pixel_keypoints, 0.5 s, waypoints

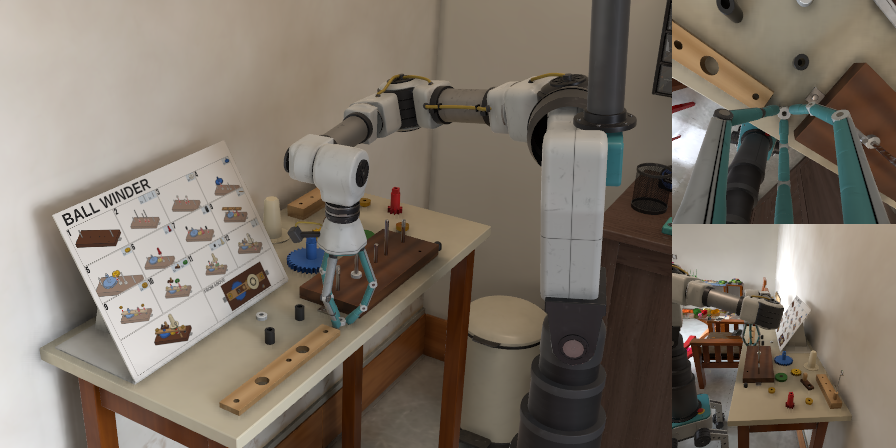R 9 171 1646, -1 90 43, 46 -38 80, 16, tips 0 -14 199, 13 8 200, -12 7 199. Base. Camera 869, 1 -90 -43

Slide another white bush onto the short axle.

R506540497501632501507625493t500505499i492495498m505497498 B500500500
